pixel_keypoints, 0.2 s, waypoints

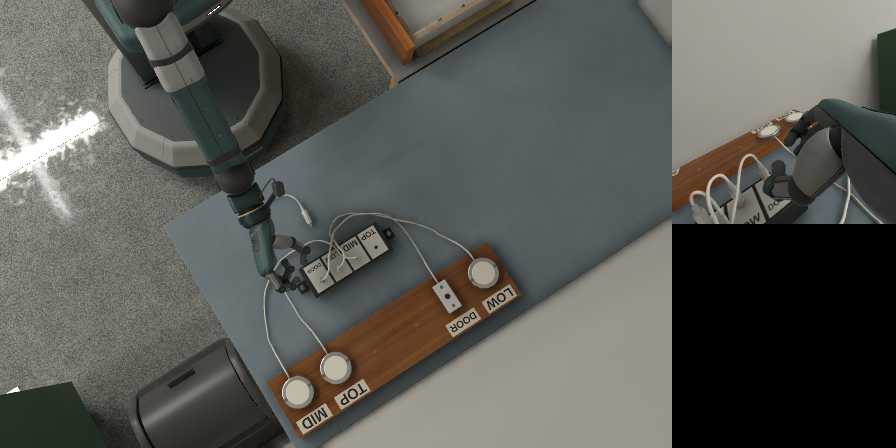R -62 98 1311, 80 44 41, -35 89 -28, 13, tips 17 27 107, 17 67 107, 7 44 74. Camera 1394, 0 -16 -99

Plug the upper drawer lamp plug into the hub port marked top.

R416523500470547504463573503t499495500i499505500m500500500
